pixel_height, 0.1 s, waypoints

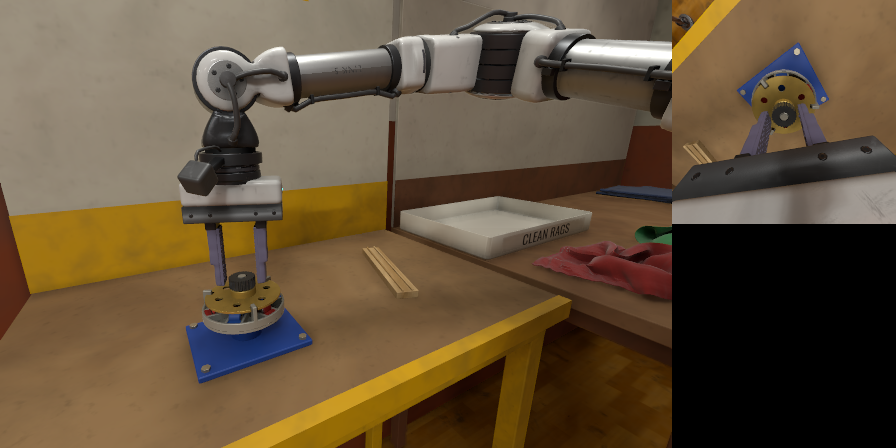R -122 170 386, 0 100 0, -99 0 -15, 39. Base. Camera 265, 0 26 96, 100 0 0

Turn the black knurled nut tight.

R240272095501393499500 B501501500
